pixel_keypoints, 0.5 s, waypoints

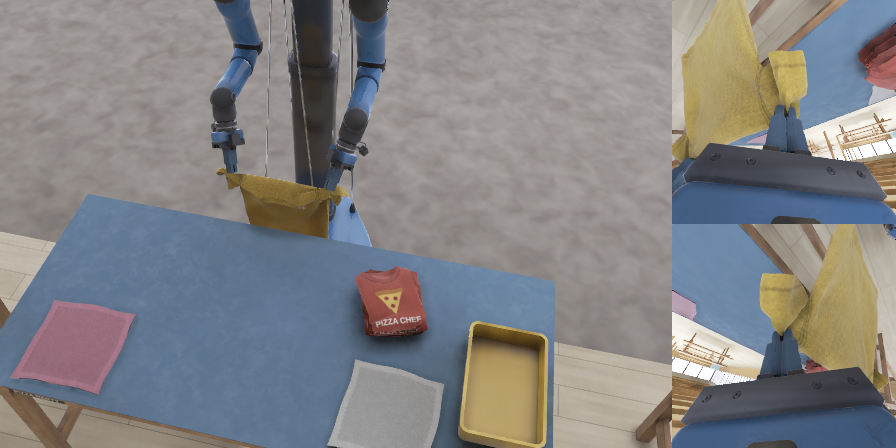R -336 -177 2105, 9 97 23, 71 -23 66, 3. L -18 -120 2063, -35 89 29, 49 44 -75, 4. Base. Camera 1691, 1 -64 -77

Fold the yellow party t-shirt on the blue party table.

R391361500394417501397416498 L507390500494443502493441498 B594500500
